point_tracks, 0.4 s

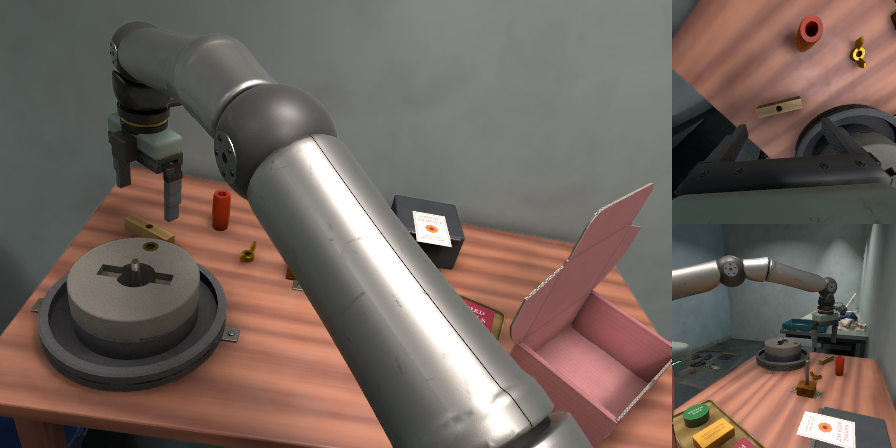R -293 -45 805, -18 80 57, 79 47 -41, 106. Camera 1363, 18 -81 -56
0: (143.5, 123.8, 0.737)
1: (120.8, 176.9, 0.831)
2: (172.7, 212.9, 0.780)

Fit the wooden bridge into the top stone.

0: (146.3, 147.2, 0.772)
1: (118.7, 197.2, 0.859)
2: (178.0, 228.7, 0.822)
